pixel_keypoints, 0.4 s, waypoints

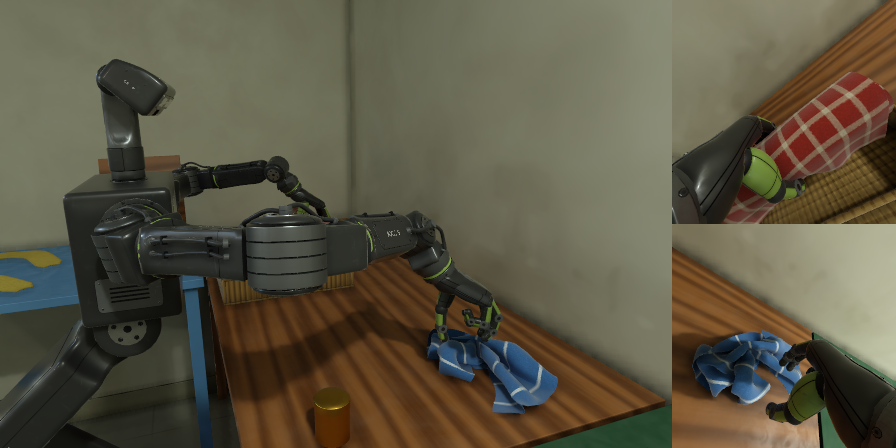R 232 198 832, 2 97 24, 100 -5 9, 58, tips 15 10 125, 24 83 125, 7 83 125, -10 40 66, -21 39 60. L -69 19 1437, 2 97 23, -95 10 -31, 56, tips 21 -8 124, 20 -81 125, 3 -77 127, -13 -79 122, -27 -82 109. Base. Camera 488, -2 -97 -24

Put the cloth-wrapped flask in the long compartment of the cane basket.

R629568500603664500648659500t500500500i500500500m500500500r500500500l500500500 L474462499466521501486517497t499456490i500525495m501519495r501505499l500504500 B500500500
